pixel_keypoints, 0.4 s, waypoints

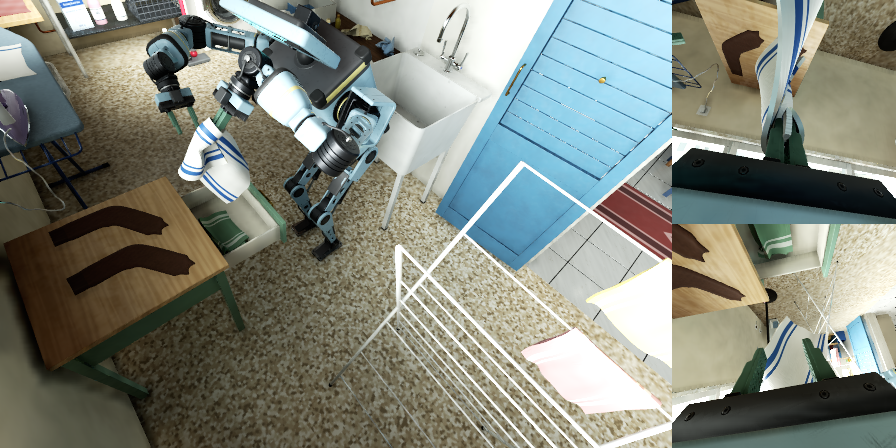R -499 -324 1116, 37 91 19, 77 -41 49, 51. L -335 -260 914, -62 74 27, 63 67 -39, 3. Base. Camera 1806, 10 -58 -81

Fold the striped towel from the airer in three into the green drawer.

L402304500380361502378356498 B500500500
